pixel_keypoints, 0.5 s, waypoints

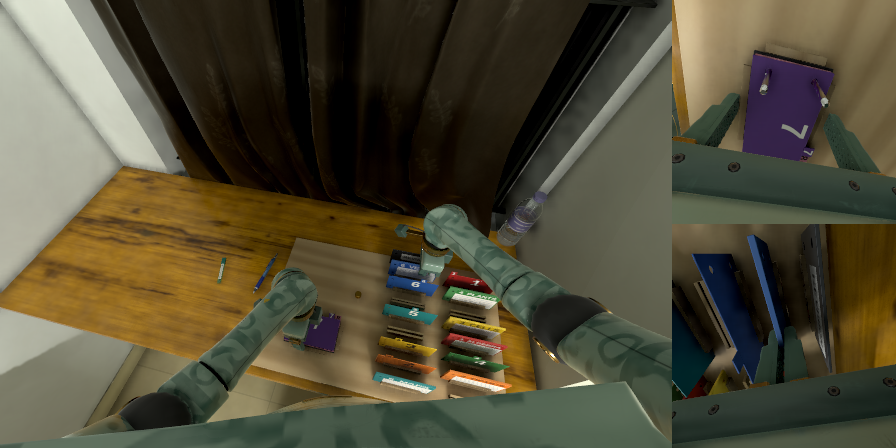R 234 123 802, 0 60 80, 22 -78 58, 4. L -75 255 745, 3 60 80, 23 -79 58, 92. Base. Camera 1540, 0 -60 -80

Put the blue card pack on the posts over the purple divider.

R601496367587548380587540377 L472636417491595429479670482
